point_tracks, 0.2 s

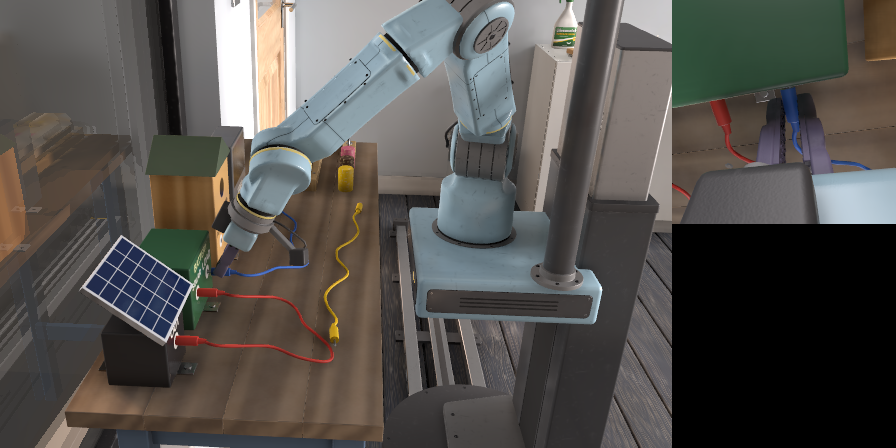R -171 64 1024, -49 78 39, 5 -43 90, 11. Base. Camera 553, 2 -90 -43
0: (256.7, 202.5, 0.977)
1: (219.2, 270.8, 1.010)
2: (223.2, 260.8, 1.038)
base: (0.000, 0.000, 0.000)

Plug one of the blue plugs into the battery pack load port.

0: (252.9, 202.8, 0.978)
1: (215.2, 268.8, 1.015)
2: (218.0, 262.4, 1.034)
